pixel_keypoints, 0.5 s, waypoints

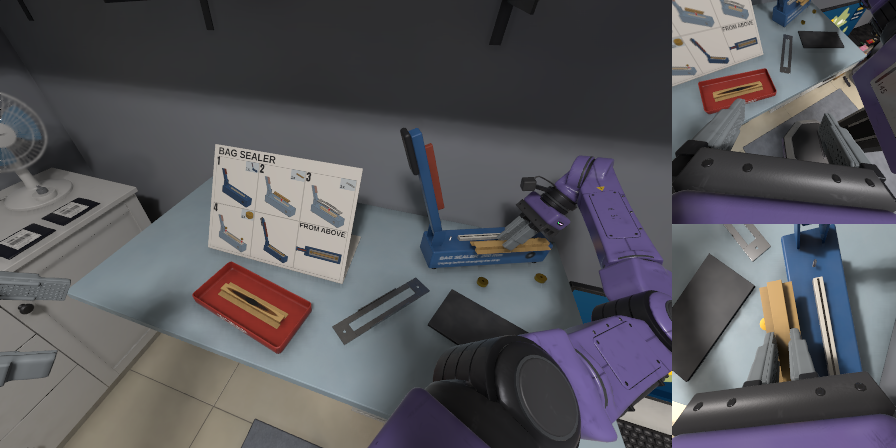R 425 42 707, -50 68 53, -7 -65 76, 18. L -315 107 310, 69 22 69, 50 54 -68, 94. Base. Camera 1450, 0 -76 -65

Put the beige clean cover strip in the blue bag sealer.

R692454570656509570651499558 L085648500
